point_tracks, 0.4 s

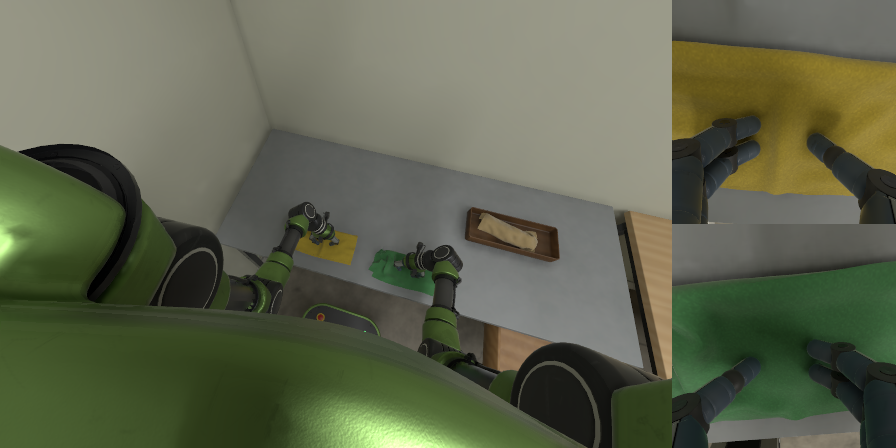R 288 189 998, 0 41 91, 96 27 -12, 40, tips 0 -29 146, 12 28 147, -12 28 147. L -48 77 1049, 0 41 91, 96 25 -11, 39, tips 0 28 145, 12 -28 146, -12 -27 146. Base. Head 18 66. Camera 1805, 0 -41 -91
0: (414.5, 261.6, 0.888)
1: (398.6, 267.5, 1.001)
2: (413.2, 271.8, 0.994)
3: (0.000, -0.029, 0.146)
4: (0.012, 0.028, 0.147)
5: (-0.012, 0.028, 0.147)
10: (322.4, 230.1, 0.940)
11: (330.3, 242.7, 1.046)
12: (317.1, 239.2, 1.052)
13: (0.000, 0.028, 0.145)
14: (0.012, -0.028, 0.146)
15: (-0.012, -0.027, 0.146)
base: (0.000, 0.000, 0.000)
head: (0.310, 1.145)

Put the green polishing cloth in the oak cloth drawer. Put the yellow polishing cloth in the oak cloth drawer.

0: (414.3, 261.9, 0.891)
1: (400.0, 268.3, 1.003)
2: (411.2, 271.6, 0.997)
3: (0.000, -0.021, 0.145)
4: (0.012, 0.020, 0.147)
5: (-0.012, 0.021, 0.147)
10: (322.4, 230.5, 0.942)
11: (328.9, 242.8, 1.049)
12: (318.4, 240.0, 1.054)
13: (0.000, 0.022, 0.145)
14: (0.012, -0.022, 0.146)
15: (-0.012, -0.021, 0.146)
